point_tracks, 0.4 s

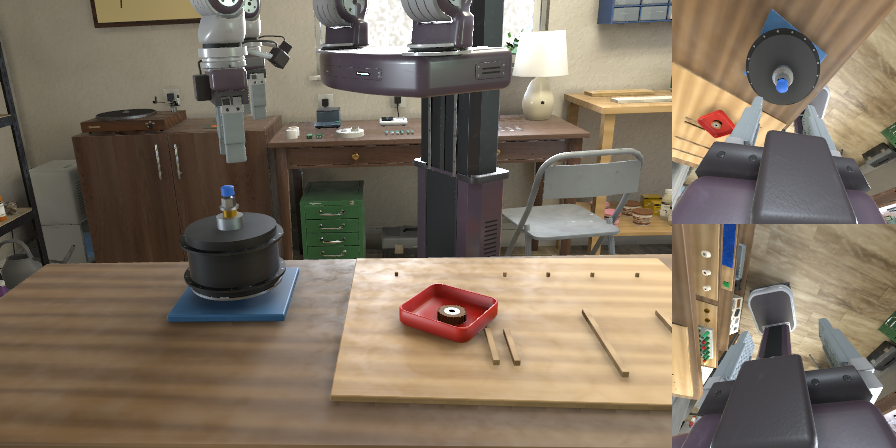R -188 -252 1279, 5 94 32, -45 -27 85, 94. L -159 -114 877, 4 95 32, -32 -30 90, 59. Base. Camera 412, -4 -95 -32
0: (245.6, 54.5, 1.240)
1: (259.4, 112.9, 1.231)
2: (242.8, 107.8, 1.328)
10: (223.5, 68.3, 0.839)
11: (227.5, 144.6, 0.913)
12: (235.4, 153.8, 0.842)
base: (0.000, 0.000, 0.000)

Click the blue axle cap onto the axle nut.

0: (246.0, 54.3, 1.241)
1: (259.7, 112.8, 1.231)
2: (243.1, 107.6, 1.328)
10: (261.6, 41.2, 0.862)
11: (262.9, 117.6, 0.937)
12: (273.6, 124.6, 0.865)
